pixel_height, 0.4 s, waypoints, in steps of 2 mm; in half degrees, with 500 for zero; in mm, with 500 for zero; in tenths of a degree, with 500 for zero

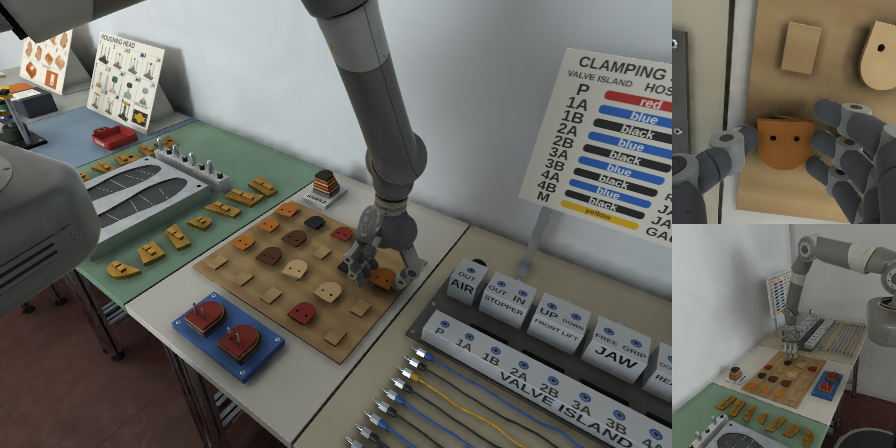R 102 610 626, -1 100 0, -87 -1 49, 48, tips 0 -36 176, 30 34 178, 0 36 179, -30 34 178. Base. Camera 1451, 0 60 80, 100 -1 0

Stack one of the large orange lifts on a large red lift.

R357271440500503500484t500503499i500498500m500495499r500499499
